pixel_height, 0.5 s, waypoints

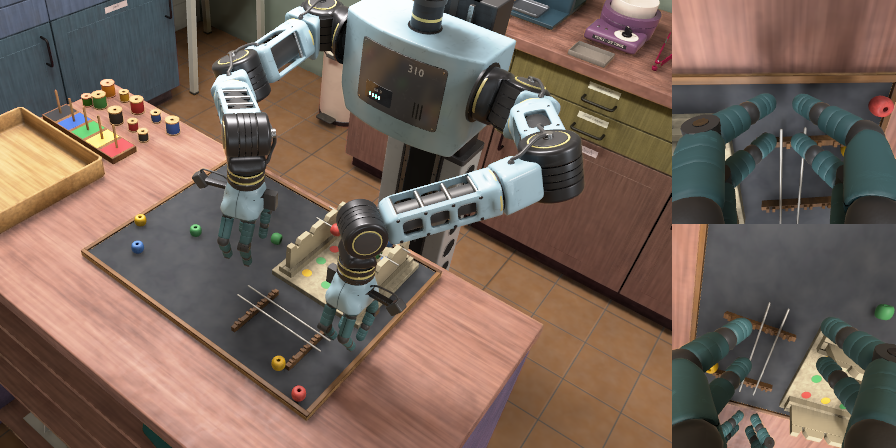R -91 812 839, -1 100 -2, 28 3 96, 52, tips 19 -32 131, 19 36 131, -19 36 131, -19 -36 131. L 89 880 706, -1 100 -8, -61 -7 -79, 11, tips 19 14 131, 19 -14 131, -19 -14 131, -19 14 131. Base. Camera 949, 5 67 74, 100 -8 0

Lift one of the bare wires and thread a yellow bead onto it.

R215224137502427500479t500510499i500487499m500487499r500513499 L320321055496499501501i500500500m500500500r500500500
